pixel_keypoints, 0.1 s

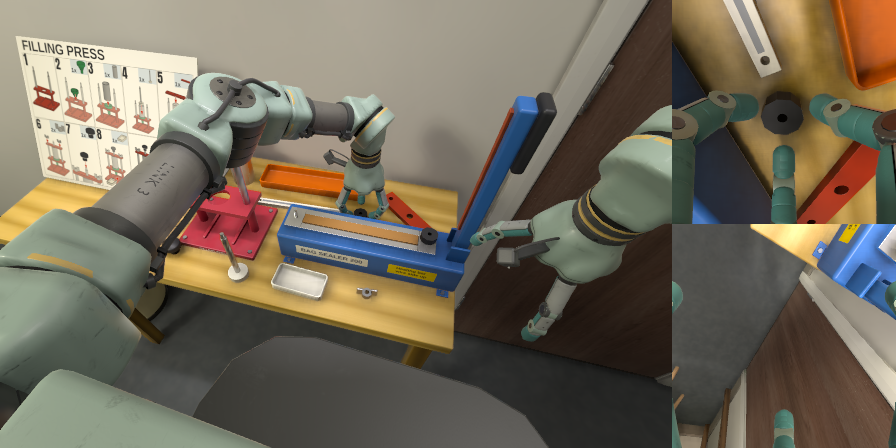R 272 72 467, 1 50 87, 25 -84 48, 142, tips 0 -82 147, 71 41 147, -71 41 147. L 60 -36 785, 0 63 77, 6 -77 63, 43, tips 0 29 147, 26 -14 146, -25 -15 146. Base. Head 17 50. Camera 1476, 0 -64 -77

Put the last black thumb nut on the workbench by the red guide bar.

R744515500 L530405461528450469525483462t500500500i501499500m500500500 B500500500 E499500
